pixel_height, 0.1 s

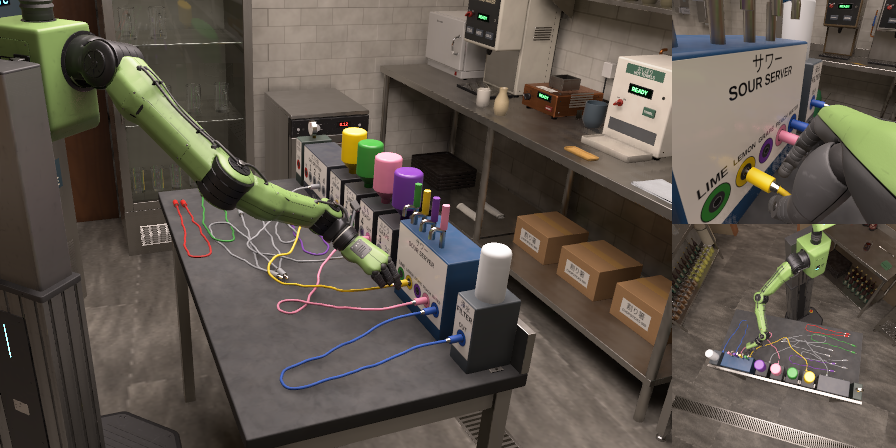R 158 768 1327, 51 85 15, 52 -17 -83, 11, tips 13 29 124, 15 66 125, 6 45 65, -10 42 59. Base. Camera 845, 2 42 91, 100 -4 0

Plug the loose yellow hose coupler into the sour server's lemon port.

R390282075500498500501t502499501i500501500m500499507r500499506 B500500500
